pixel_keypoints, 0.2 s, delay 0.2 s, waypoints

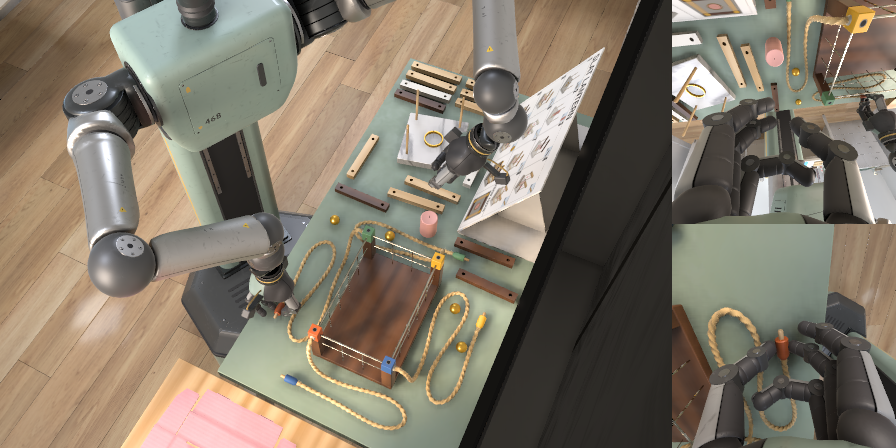R -126 181 1565, 4 56 83, -89 -35 28, 12, tips 0 -18 146, 23 24 147, 0 12 146, -23 -21 97. L 211 -97 1474, -38 36 85, -56 64 -52, 15, tips 0 16 145, 23 -19 146, 0 -16 147, -23 22 98. Base. Camera 1442, -6 -52 -85

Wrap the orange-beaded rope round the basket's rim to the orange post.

R433569481444614483435608481t500504500i500500500m500493498r500500500 L633389500596437499606419501t500500500i500499501m500499501r500500501 B501500500
